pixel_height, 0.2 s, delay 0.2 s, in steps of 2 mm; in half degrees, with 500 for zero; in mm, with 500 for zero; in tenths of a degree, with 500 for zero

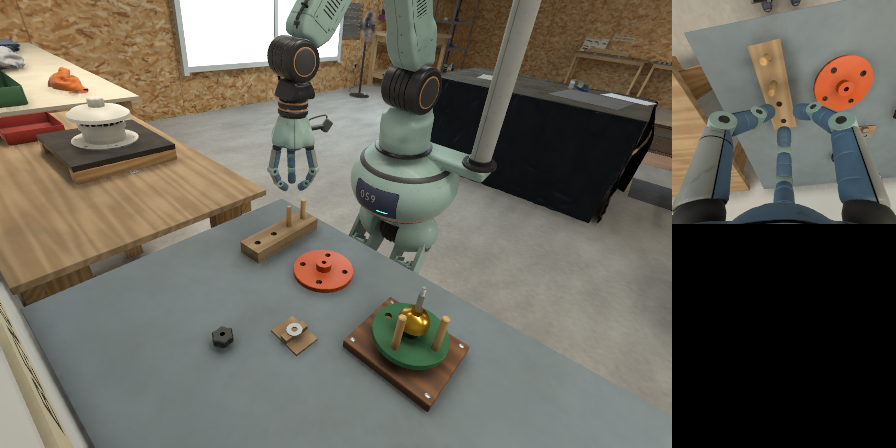R -67 353 698, 1 100 -1, 18 -1 -98, 25, tips 0 -20 146, 18 10 146, -18 10 147. Base. Camera 1312, 5 55 84, 100 -9 0

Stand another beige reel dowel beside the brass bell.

R288190463501504501501t500500499i500500499m500500500 B500500500
